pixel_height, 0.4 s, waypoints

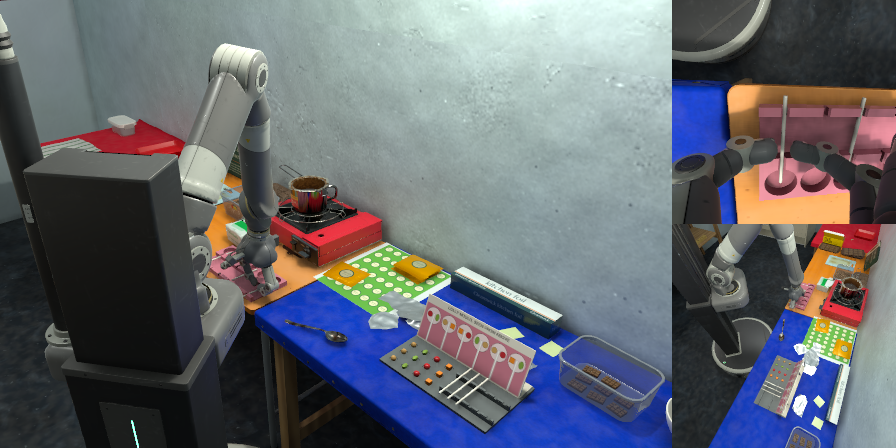R -229 898 1349, -10 99 10, -66 -14 74, 12, tips 0 -19 158, 30 124 158, 0 17 160, -30 124 158. Base. Camera 917, 0 46 89, 100 1 0

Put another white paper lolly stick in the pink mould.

R270280064500500500495t500502499i500500500m500497499r500499501 B500500500
